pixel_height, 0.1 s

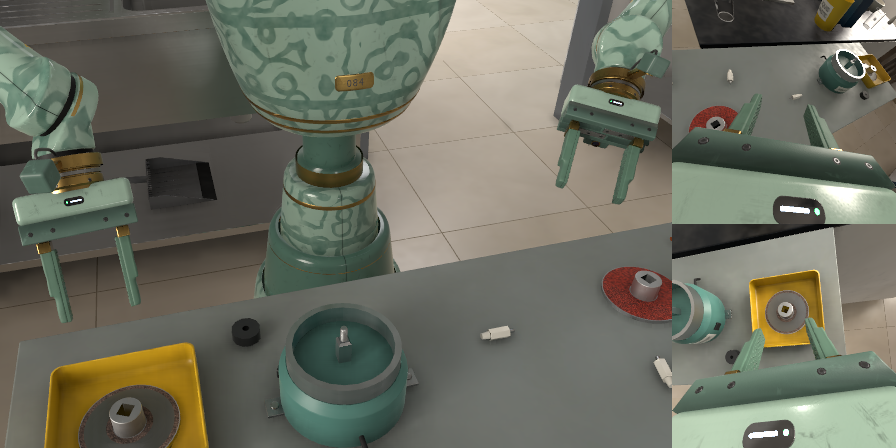R -243 481 496, 21 82 -53, -93 0 -37, 58. L 321 457 682, -33 55 -77, -94 -14 30, 60. Camera 620, 0 61 80, 100 -1 0

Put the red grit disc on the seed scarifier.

R099301138 L608194151509482498500
